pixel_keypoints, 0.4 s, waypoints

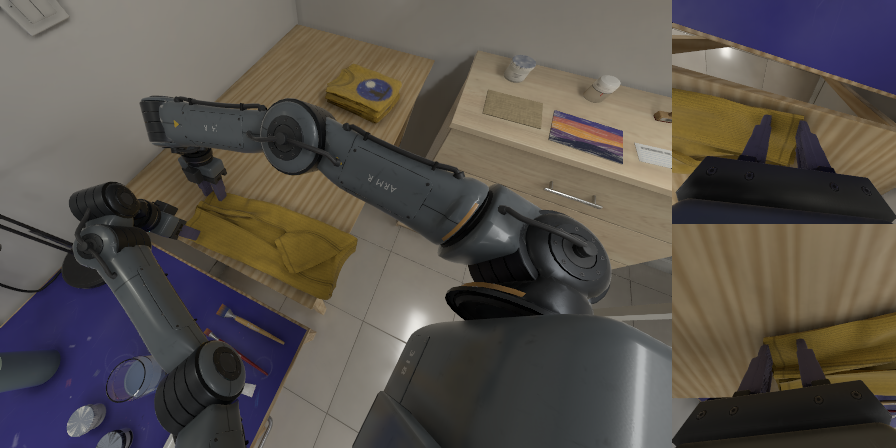R -358 -92 660, -13 59 80, 94 33 -9, 36. L -403 21 605, 6 27 96, -94 -31 14, 36. Base. Head -56 65. Camera 584, 0 -43 -90

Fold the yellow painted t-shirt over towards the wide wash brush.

R365405507 L315492509
